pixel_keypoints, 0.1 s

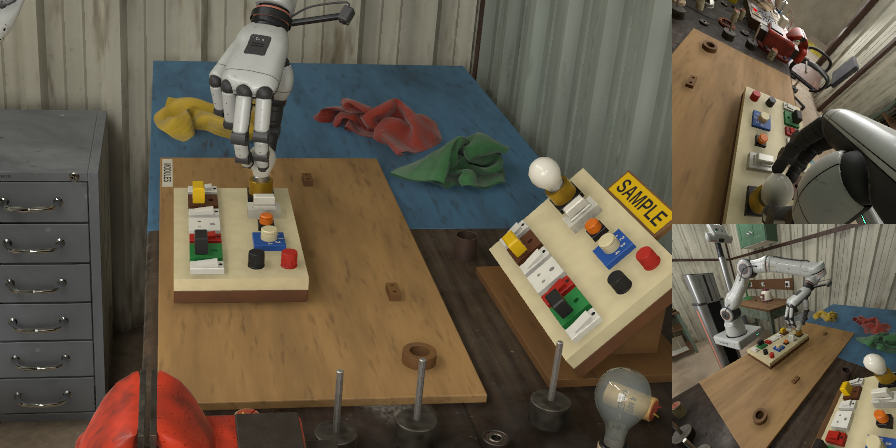R -116 -114 1755, -6 91 41, -28 37 -88, 39, tips 22 35 177, 34 96 178, 8 96 178, -15 61 79, -31 60 72. Base. Camera 755, 6 -91 -41

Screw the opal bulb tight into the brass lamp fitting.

R428281500429381502422402498t500496500i500504500m500505500r500500500l501500500 B500500500
